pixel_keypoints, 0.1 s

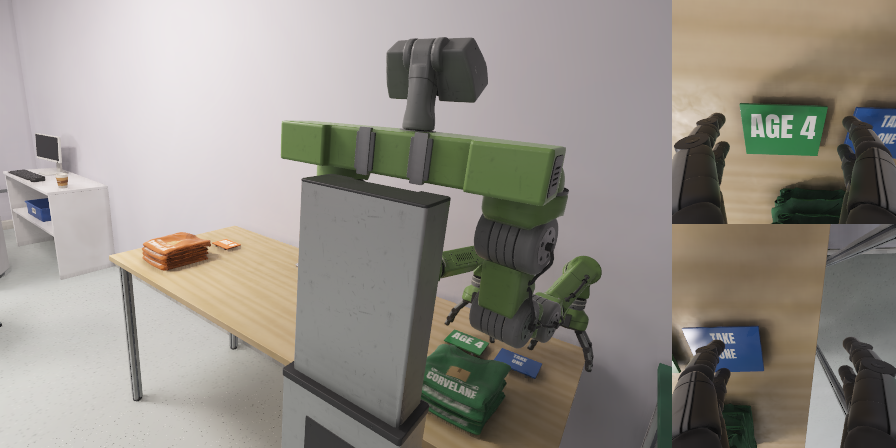R 649 377 1162, -13 97 20, 79 22 -57, 126, tips 19 -74 147, 18 74 146, -18 74 147, -18 -74 147. L 443 342 1314, -13 97 20, 79 23 -57, 126, tips 19 74 147, 18 -74 147, -18 -74 147, -18 74 147. Base. Camera 733, 6 -96 -29

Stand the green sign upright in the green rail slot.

R731635500t500499499m500500499r500500499 L640609502655673501611647502t500500500i500500500m500500500r500499500 B500500500
